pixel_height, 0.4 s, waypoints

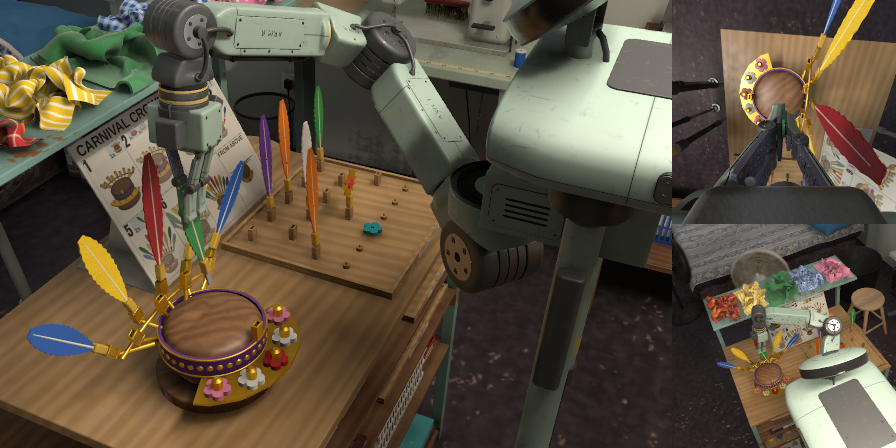R -198 569 895, -3 99 -13, -93 2 36, 1. Base. Camera 874, 0 56 83, 100 -1 0

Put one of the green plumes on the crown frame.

R117254295518505493499
